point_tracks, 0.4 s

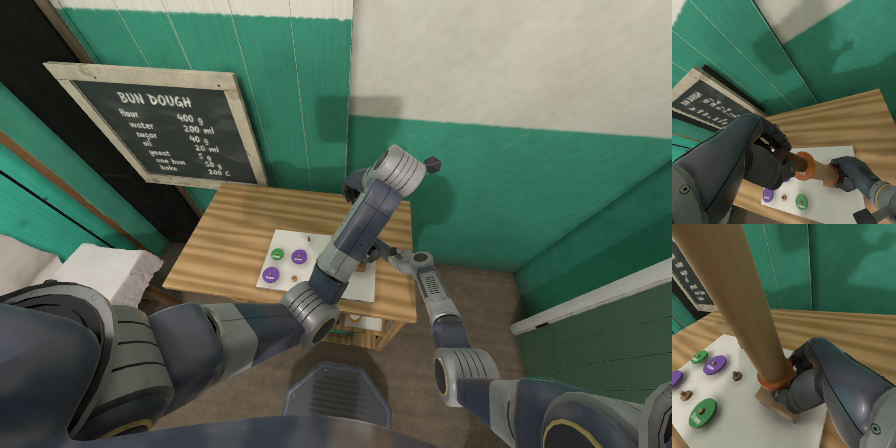R 81 112 863, -74 42 52, -4 -81 58, 11, tips 16 30 124, 16 65 125, 6 45 62, -10 43 56, -22 42 51. L 78 -57 635, 0 58 81, 35 76 -55, 18, tips 17 -31 123, 21 -62 124, 4 -67 125, -12 -62 122, -28 -63 109. Base. Head 8 54. Camera 840, 0 -59 -81
0: (386.4, 241.8, 0.800)
1: (358.2, 258.3, 0.854)
2: (357.3, 250.7, 0.872)
3: (0.016, 0.030, 0.124)
4: (0.016, 0.065, 0.125)
5: (0.006, 0.045, 0.062)
6: (-0.010, 0.043, 0.056)
7: (-0.022, 0.042, 0.051)
10: (369.9, 166.1, 0.538)
11: (367.8, 206.7, 0.625)
12: (361.8, 196.4, 0.646)
13: (0.017, -0.031, 0.123)
14: (0.021, -0.062, 0.124)
15: (0.004, -0.067, 0.125)
16: (-0.012, -0.062, 0.122)
17: (-0.028, -0.063, 0.109)
base: (0.000, 0.000, 0.000)
head: (0.141, 0.942)

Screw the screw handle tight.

0: (386.5, 241.8, 0.800)
1: (358.1, 256.9, 0.857)
2: (357.5, 252.0, 0.869)
3: (0.018, 0.065, 0.108)
4: (0.023, 0.028, 0.105)
5: (0.006, 0.045, 0.063)
6: (-0.011, 0.043, 0.056)
10: (370.3, 167.1, 0.536)
11: (363.2, 205.4, 0.628)
12: (366.7, 199.7, 0.639)
13: (0.015, -0.045, 0.118)
14: (0.020, -0.056, 0.122)
15: (0.004, -0.059, 0.123)
16: (-0.012, -0.061, 0.122)
17: (-0.028, -0.062, 0.109)
